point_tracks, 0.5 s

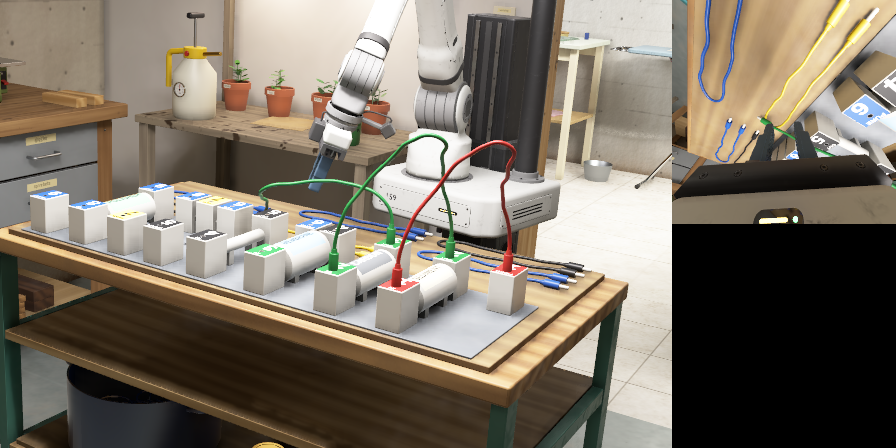R -38 -80 1836, -37 85 36, 4 41 -91, 28. Base. Camera 1424, 6 -96 -28
0: (338.6, 123.2, 1.793)
1: (314.2, 175.6, 1.858)
2: (314.8, 185.0, 1.814)
base: (0.000, 0.000, 0.000)

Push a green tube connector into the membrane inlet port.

0: (322.2, 120.6, 1.809)
1: (308.4, 176.9, 1.873)
2: (300.4, 182.6, 1.829)
